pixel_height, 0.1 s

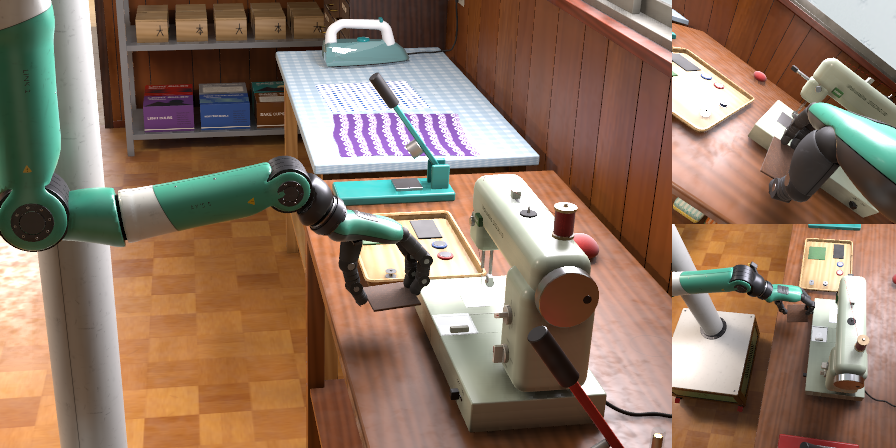R 88 779 1528, 19 98 4, 95 -20 23, 67, tips 22 15 153, 30 100 154, 6 104 155. Camera 863, 0 40 92, 100 -1 0

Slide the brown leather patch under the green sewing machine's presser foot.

R386281084501501499485t500512499i500493499m500494499
